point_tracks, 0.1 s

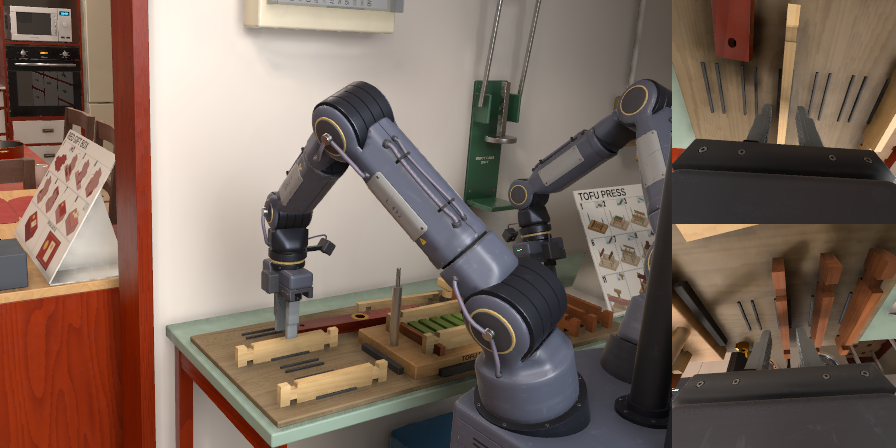R 453 155 1581, 16 98 -7, 84 -10 53, 32. L -92 191 1358, -4 97 25, 53 23 -82, 31. Base. Camera 1402, 5 -97 -25
0: (536.1, 239.8, 1.590)
1: (537.6, 296.8, 1.568)
2: (554.2, 293.2, 1.595)
10: (286.4, 264.6, 1.327)
11: (291.5, 331.5, 1.337)
12: (278.5, 321.9, 1.378)
base: (0.000, 0.000, 0.000)

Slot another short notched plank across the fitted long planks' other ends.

0: (535.8, 242.3, 1.591)
1: (537.3, 299.3, 1.569)
2: (554.0, 295.6, 1.596)
10: (286.5, 264.5, 1.327)
11: (291.6, 331.4, 1.337)
12: (278.6, 321.8, 1.378)
